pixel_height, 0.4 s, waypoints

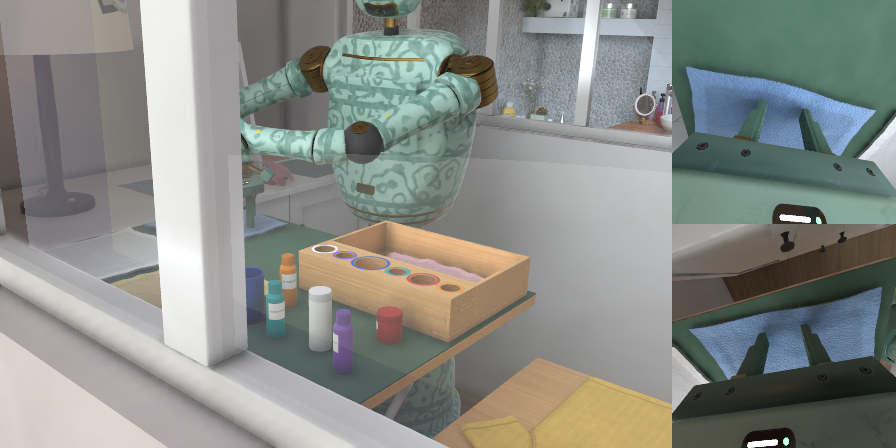R -356 491 1699, 0 100 0, 69 0 72, 46. L -220 492 1568, 1 100 1, -70 1 -72, 46. Base. Camera 517, 0 30 95, 100 -1 0

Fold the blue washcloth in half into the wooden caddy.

R194213013500500500500 L240229012501500501500 B500500500
